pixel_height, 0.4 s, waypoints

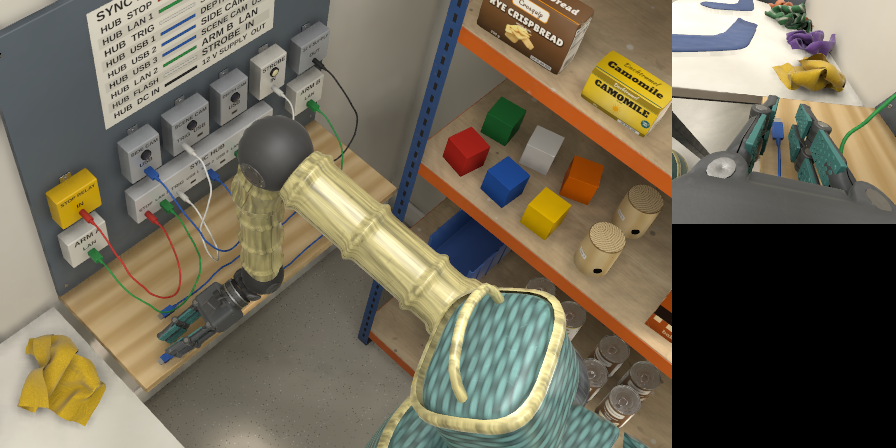R -157 1642 808, -74 49 -46, -53 1 85, 25. Base. Camera 1696, 9 82 56, 99 -11 0

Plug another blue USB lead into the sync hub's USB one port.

R172343041497475505500 B500500500
